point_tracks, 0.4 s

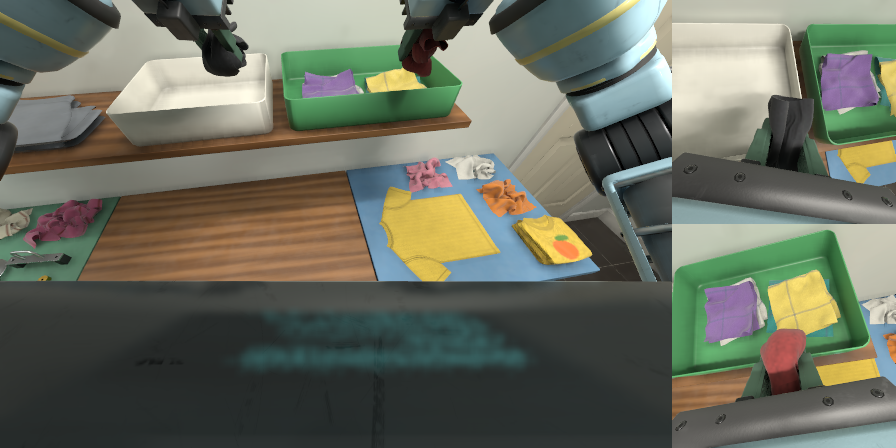R 139 -311 401, -12 0 99, 98 -17 12, 27. L -192 -295 388, 9 4 100, 99 13 -10, 29. Base. Head 0 54. Camera 1434, 0 -58 -81
0: (457.2, -23.2, 0.282)
1: (400.2, 50.6, 0.399)
2: (425.0, 48.7, 0.404)
10: (165.9, -26.0, 0.269)
11: (237.6, 53.7, 0.386)
12: (211.2, 52.3, 0.391)
base: (0.000, 0.000, 0.000)
head: (0.001, 0.949)

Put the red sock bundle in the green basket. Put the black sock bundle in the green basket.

0: (456.5, -23.7, 0.281)
1: (399.8, 50.5, 0.397)
2: (424.3, 48.5, 0.403)
10: (163.9, -25.9, 0.268)
11: (236.3, 53.8, 0.385)
12: (210.2, 52.4, 0.390)
base: (0.016, -0.022, -0.024)
head: (0.001, 0.948)
